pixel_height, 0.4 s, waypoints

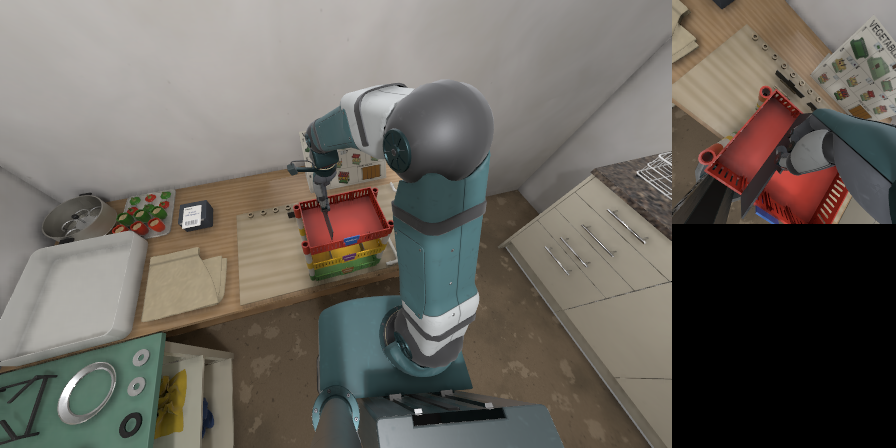R -33 579 414, 16 76 -63, -16 65 75, 0, tips 20 55 115, 20 42 64, 5 42 112. Base. Head -4 58. Camera 935, 0 84 54, 100 0 0

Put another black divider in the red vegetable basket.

R324210353500501500500t491502498i500499501m500499499 B500500500
